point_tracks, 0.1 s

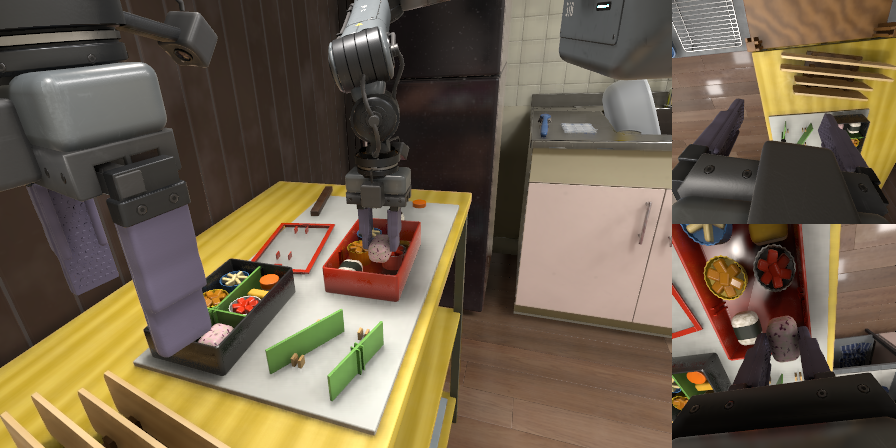R 75 28 713, 8 91 41, 94 7 -34, 35. L -120 40 247, 8 91 41, -78 -20 59, 94. Base. Camera 1279, -8 -91 -41
0: (376.9, 171.2, 0.663)
1: (364.0, 238.3, 0.722)
2: (396.1, 241.0, 0.704)
10: (56.3, 74.2, 0.198)
11: (86.2, 265.7, 0.281)
12: (184.4, 324.2, 0.214)
base: (0.000, 0.000, 0.000)

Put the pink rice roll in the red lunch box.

0: (377.1, 175.5, 0.666)
1: (364.3, 241.9, 0.725)
2: (396.1, 244.8, 0.707)
10: (56.2, 74.0, 0.198)
11: (86.2, 265.5, 0.281)
12: (184.3, 323.9, 0.214)
